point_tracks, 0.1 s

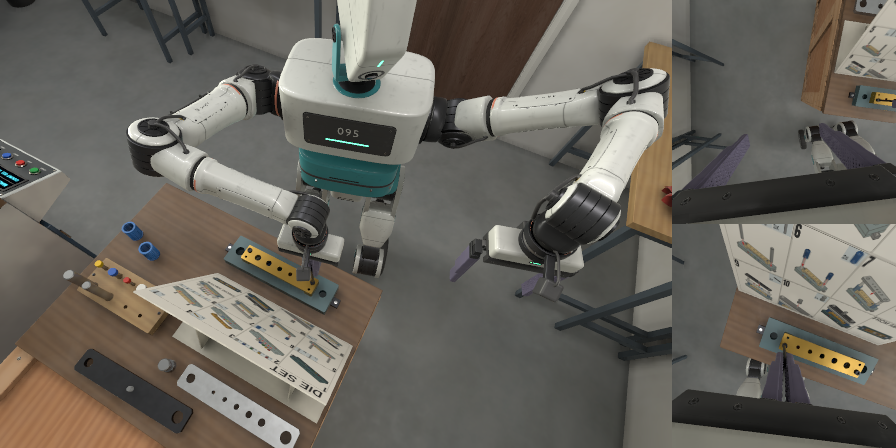R -56 110 818, -3 48 88, -97 -24 9, 5. L 298 110 649, -4 48 88, -98 -19 6, 128. Base. Camera 910, 4 -48 -88
0: (310.4, 247.9, 0.712)
1: (316.9, 269.6, 0.816)
2: (306.9, 266.9, 0.819)
10: (522.4, 255.8, 0.544)
11: (451.3, 272.6, 0.654)
12: (528.8, 287.8, 0.645)
base: (0.000, 0.000, 0.000)

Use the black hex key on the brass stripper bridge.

0: (309.7, 246.2, 0.706)
1: (315.3, 267.9, 0.811)
2: (307.3, 265.9, 0.813)
10: (522.4, 255.8, 0.544)
11: (451.3, 272.7, 0.654)
12: (528.8, 287.8, 0.645)
